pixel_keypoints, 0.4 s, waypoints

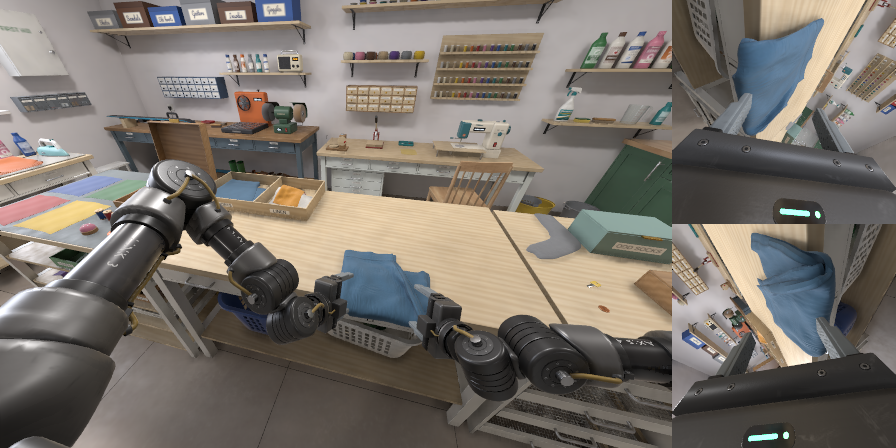R 204 208 563, -16 -7 98, -12 99 5, 86. L 27 184 597, 52 2 85, 13 -99 -5, 86. Base. Camera 1449, 0 -82 -57

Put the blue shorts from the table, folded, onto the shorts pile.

R604690554579615539573673546 L482647551509595544505650544 B500500500
